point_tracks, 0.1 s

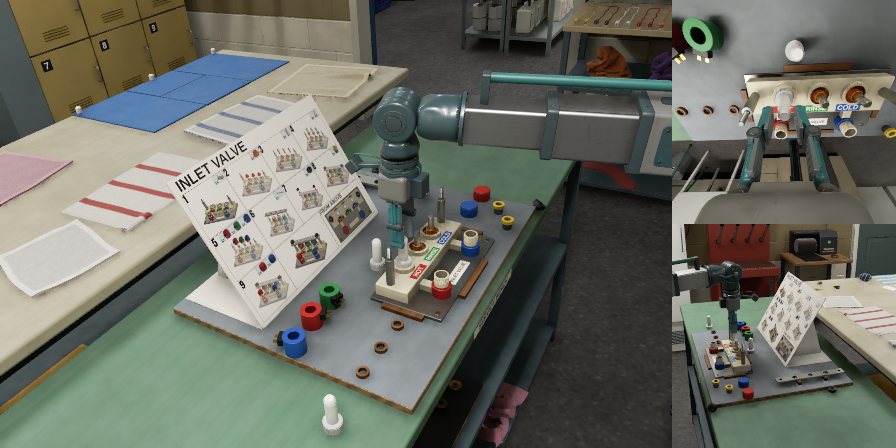R 118 18 1031, 9 84 54, 53 -50 68, 27. Camera 709, -9 -84 -54
0: (399.0, 173.9, 0.966)
1: (395.0, 239.8, 1.015)
2: (407.0, 226.3, 1.047)

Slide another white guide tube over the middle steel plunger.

0: (395.5, 156.0, 0.935)
1: (390.5, 226.0, 0.981)
2: (404.9, 210.3, 1.018)
